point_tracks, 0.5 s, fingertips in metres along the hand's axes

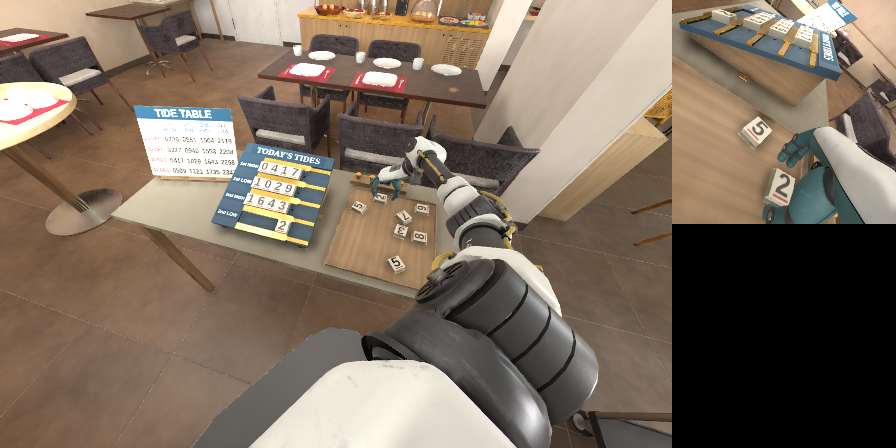R 184 -111 871, -1 62 78, -92 -32 24, 53, tips 15 13 125, 23 81 126, 7 81 125, -10 40 66, -22 39 60. Base. Head -40 50. Camera 674, 2 -62 -78
0: (389.9, 168.2, 0.777)
1: (393.0, 196.6, 0.862)
2: (374.3, 191.0, 0.880)
3 thumb: (0.015, 0.013, 0.125)
4 index: (0.023, 0.081, 0.126)
5 middle: (0.007, 0.081, 0.125)
6 ring: (-0.010, 0.040, 0.066)
7 little: (-0.022, 0.039, 0.060)
base: (0.000, 0.000, 0.000)
head: (-0.698, 0.872)

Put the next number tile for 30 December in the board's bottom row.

0: (389.8, 168.1, 0.777)
1: (392.9, 196.6, 0.862)
2: (374.3, 191.0, 0.880)
3 thumb: (0.015, 0.012, 0.125)
5 middle: (0.007, 0.082, 0.125)
7 little: (-0.021, 0.039, 0.060)
base: (-0.015, -0.051, 0.071)
head: (-0.695, 0.870)
